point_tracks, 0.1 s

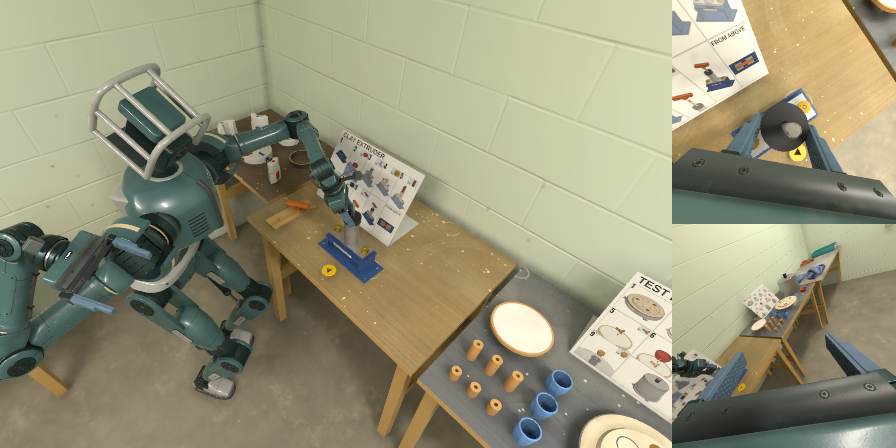R -401 108 696, 93 36 7, -27 80 -54, 110. L 51 -24 1207, 44 67 60, -5 69 -73, 59. Base. Camera 1022, 2 -72 -70
0: (64.8, 257.0, 0.687)
1: (145.0, 250.9, 0.731)
2: (105.6, 310.7, 0.660)
10: (334.3, 189.6, 1.135)
11: (349.9, 223.9, 1.178)
12: (350.5, 207.9, 1.236)
base: (0.000, 0.000, 0.000)

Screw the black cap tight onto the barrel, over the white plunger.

0: (64.9, 257.0, 0.687)
1: (145.2, 250.9, 0.731)
2: (105.7, 310.6, 0.660)
10: (337.8, 189.2, 1.134)
11: (350.2, 225.3, 1.177)
12: (350.8, 207.2, 1.242)
